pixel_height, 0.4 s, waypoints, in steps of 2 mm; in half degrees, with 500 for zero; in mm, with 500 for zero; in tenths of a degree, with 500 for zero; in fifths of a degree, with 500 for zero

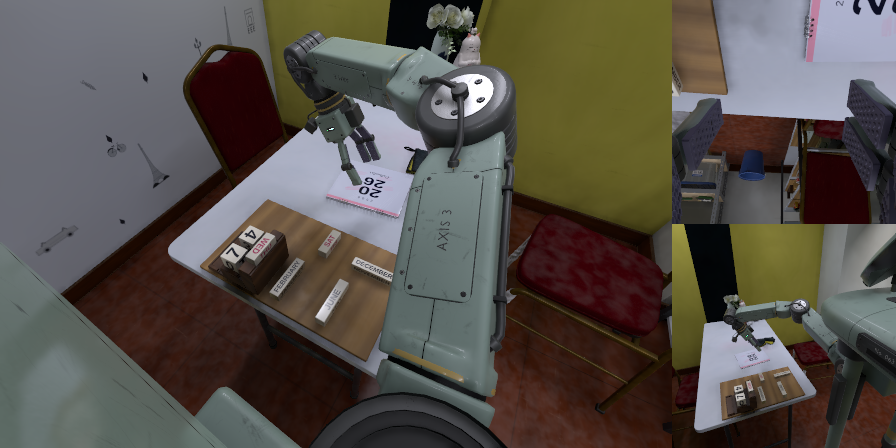R 61 444 558, 45 87 -20, 40 0 92, 81. Base. Head 33 49. Camera 1325, 0 75 66, 100 0 0

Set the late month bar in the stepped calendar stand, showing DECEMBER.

R365182432471472535533 B500500500 E501500
